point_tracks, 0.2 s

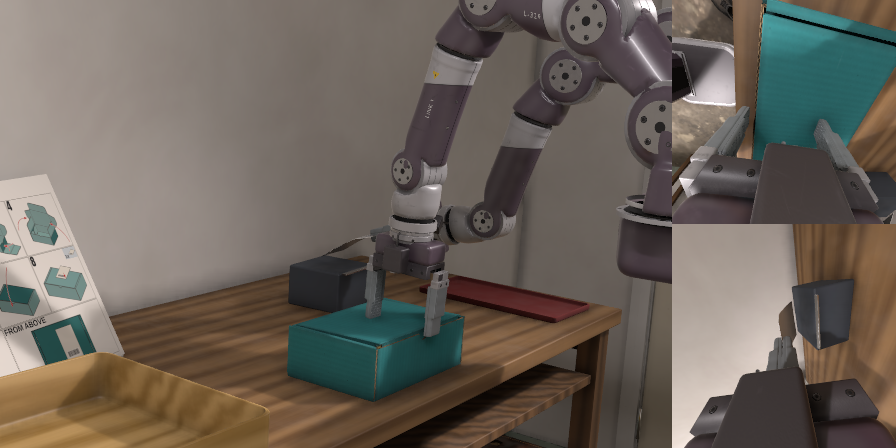R 79 19 1859, -82 12 56, 17 98 4, 0. L 98 139 1532, -9 97 21, -79 -20 58, 94. Base. Camera 503, 5 -98 -18
0: (437.4, 225.6, 1.792)
1: (378.2, 227.9, 1.859)
2: (380.1, 238.9, 1.860)
10: (410.1, 238.6, 1.506)
11: (370.3, 307.5, 1.565)
12: (433.8, 327.0, 1.499)
base: (0.000, 0.000, 0.000)

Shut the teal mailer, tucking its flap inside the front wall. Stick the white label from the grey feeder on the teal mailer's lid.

0: (439.4, 222.4, 1.789)
1: (380.0, 224.8, 1.856)
2: (381.8, 235.7, 1.857)
10: (409.9, 242.0, 1.507)
11: (370.7, 311.2, 1.565)
12: (434.2, 330.3, 1.499)
